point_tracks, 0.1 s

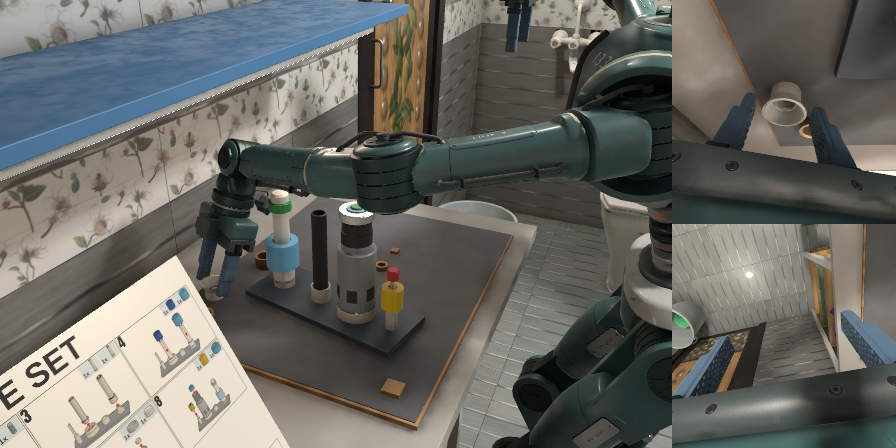R 375 -379 1247, 1 89 46, -45 41 -79, 110. L -203 94 1000, -27 94 22, 64 35 -69, 55. Base. Camera 1427, -1 -89 -46
0: (524.2, -22.9, 1.192)
1: (522.9, 34.5, 1.298)
2: (509.7, 45.3, 1.195)
10: (228.7, 211.6, 0.973)
11: (223.8, 289.3, 0.974)
12: (201.3, 270.8, 1.026)
base: (0.000, 0.000, 0.000)

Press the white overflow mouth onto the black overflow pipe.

0: (524.2, -22.8, 1.192)
1: (522.9, 34.5, 1.298)
2: (509.7, 45.3, 1.195)
10: (228.7, 211.5, 0.973)
11: (220.2, 286.3, 0.982)
12: (204.6, 273.4, 1.018)
